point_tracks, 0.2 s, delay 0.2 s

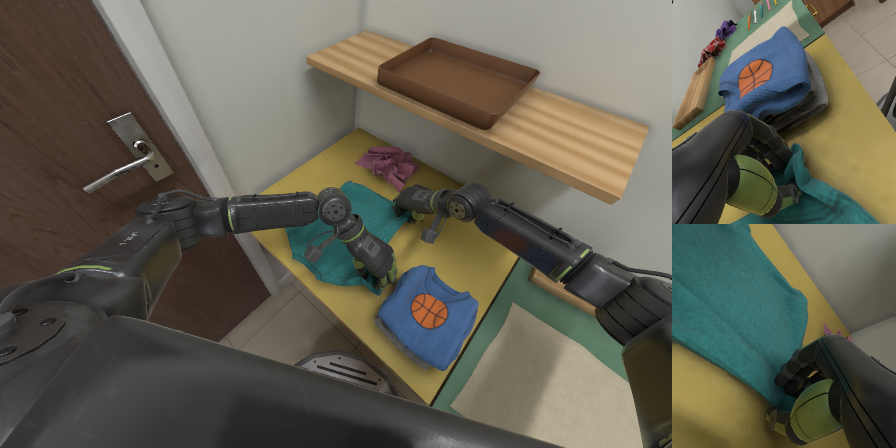R 200 -22 728, 8 38 92, -74 -60 31, 22, tips 15 28 124, 21 66 125, 4 64 125, -12 63 122, -28 65 109. L 85 134 618, 6 61 79, -83 -41 37, 22, tips 15 -29 125, 21 -65 125, 4 -66 125, -12 -66 122, -27 -68 109. Base. Head 14 55. Camera 602, 0 -57 -82
0: (413.0, 195.2, 0.618)
1: (410.5, 219.6, 0.722)
2: (398.5, 211.0, 0.735)
3: (0.015, 0.028, 0.124)
4: (0.021, 0.066, 0.125)
5: (0.004, 0.064, 0.125)
6: (-0.012, 0.063, 0.122)
7: (-0.028, 0.065, 0.109)
10: (372.5, 253.0, 0.523)
11: (362.3, 274.0, 0.626)
12: (377.6, 282.4, 0.610)
13: (0.015, -0.029, 0.125)
14: (0.021, -0.065, 0.125)
15: (0.004, -0.066, 0.125)
16: (-0.012, -0.066, 0.122)
17: (-0.027, -0.068, 0.109)
base: (0.000, 0.000, 0.000)
head: (0.252, 0.961)

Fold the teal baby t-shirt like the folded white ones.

0: (412.5, 195.1, 0.619)
1: (408.9, 218.4, 0.725)
2: (400.0, 212.1, 0.734)
3: (0.015, 0.032, 0.125)
4: (0.021, 0.058, 0.126)
5: (0.004, 0.057, 0.126)
6: (-0.012, 0.053, 0.122)
7: (-0.028, 0.057, 0.109)
10: (371.3, 252.7, 0.525)
11: (363.7, 275.1, 0.625)
12: (374.0, 280.7, 0.615)
13: (0.015, -0.035, 0.125)
14: (0.021, -0.056, 0.126)
15: (0.004, -0.059, 0.125)
16: (-0.012, -0.057, 0.122)
17: (-0.028, -0.059, 0.109)
head: (0.251, 0.959)
